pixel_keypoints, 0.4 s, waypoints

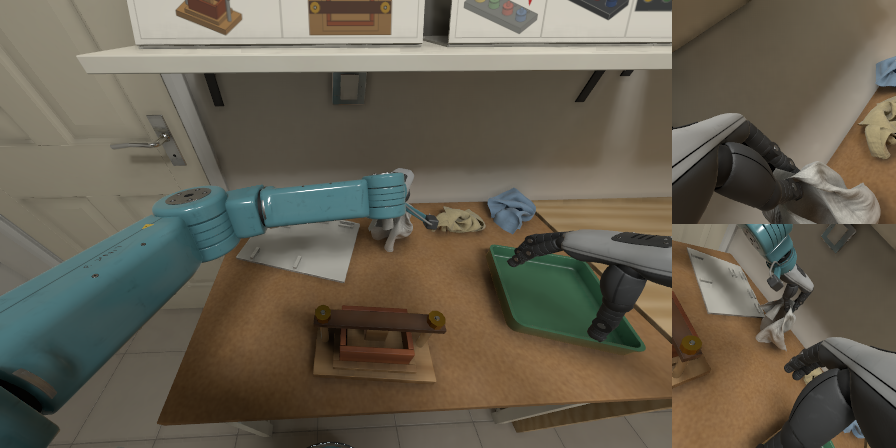R 311 96 322, 0 73 68, -30 -65 69, 96, tips 15 -12 123, 21 105 124, 4 107 125. L 157 -56 564, 16 40 90, -35 88 -32, 0, tips 15 -37 125, 22 -51 126, 5 -50 127. Base. Head 11 43. Camera 517, 0 -73 -68

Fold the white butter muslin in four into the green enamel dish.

R788511501t500500500i500500500m500500500 L572423398565473421568462420t504467484i495524488m500512493 B500500500
